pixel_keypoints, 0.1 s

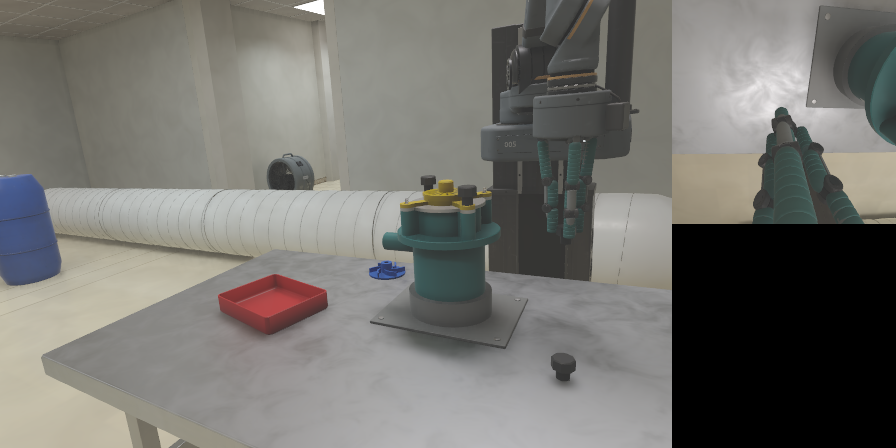R 358 3 686, 9 97 25, -97 15 -21, 25. Camera 1104, -9 -97 -23

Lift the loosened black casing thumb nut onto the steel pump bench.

R739438512749550499724551521
